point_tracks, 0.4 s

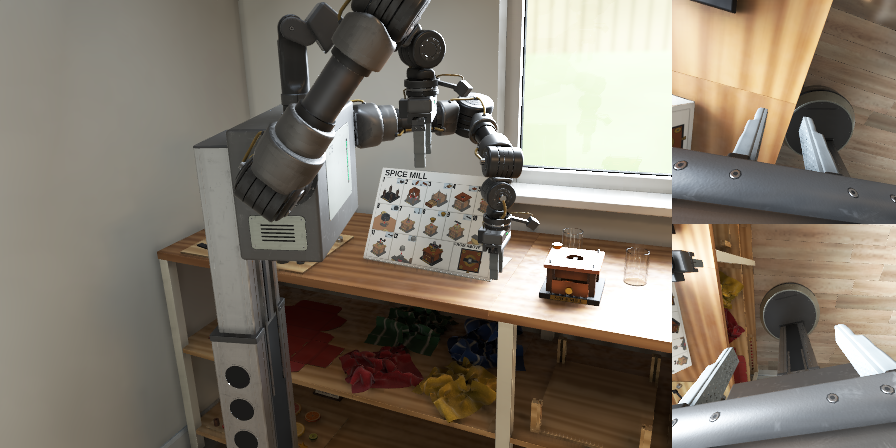R 178 -142 1262, 6 94 32, -23 33 -91, 110. L 410 121 1581, 6 94 33, -44 32 -84, 37. Base. Camera 755, -6 -94 -33
0: (421.2, 94.1, 1.223)
1: (425.3, 146.6, 1.321)
2: (418.7, 161.1, 1.202)
10: (496.2, 226.2, 1.542)
11: (492.7, 274.7, 1.557)
12: (497.8, 266.0, 1.605)
base: (0.000, 0.000, 0.000)

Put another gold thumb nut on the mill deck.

0: (421.0, 93.8, 1.222)
1: (425.3, 146.3, 1.321)
2: (418.5, 160.8, 1.202)
10: (472.2, 238.0, 1.534)
11: (473.5, 286.9, 1.546)
12: (470.0, 277.4, 1.600)
